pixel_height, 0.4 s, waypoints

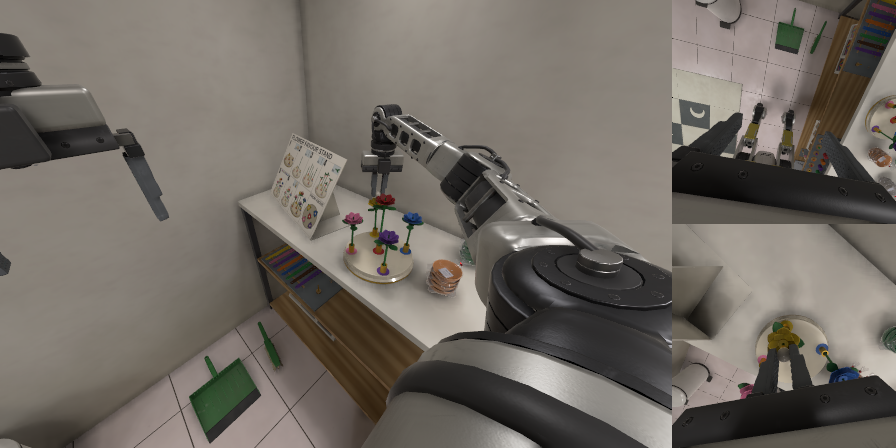R 129 314 621, 0 100 0, 100 0 1, 16. L -247 133 179, 0 100 0, 71 0 71, 110. Base. Head -45 35. Camera 503, 0 57 82, 100 0 0

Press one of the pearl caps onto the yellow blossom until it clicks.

R377194181500500500484 L086230370 B500500500
